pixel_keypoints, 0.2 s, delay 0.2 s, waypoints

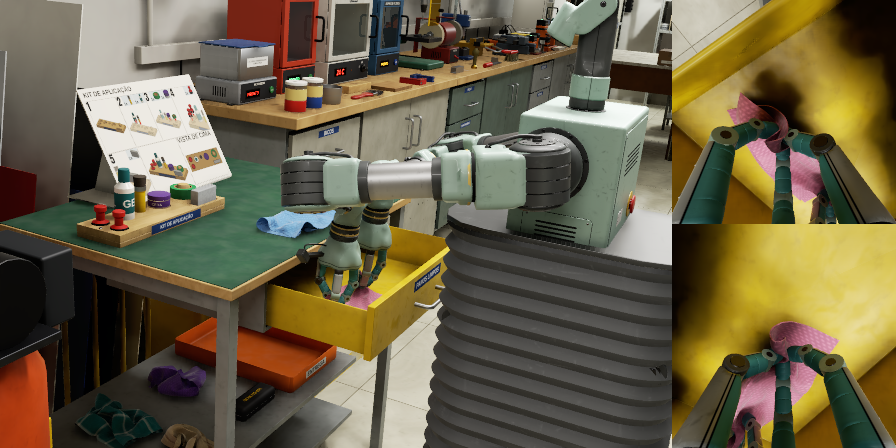R 60 128 1808, -16 92 36, 87 30 -39, 3, tips 0 -9 147, 9 6 147, -8 3 147. L -9 164 1683, -16 92 35, -87 -30 40, 4, tips 0 0 145, 13 -8 142, -13 -9 147. Base. Camera 1382, 6 -95 -31

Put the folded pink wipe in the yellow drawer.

R527517507510584508524593506t500520488i477485482m525487482 L496545508480617509492625507t500484489i489507493m525516483 B500501500
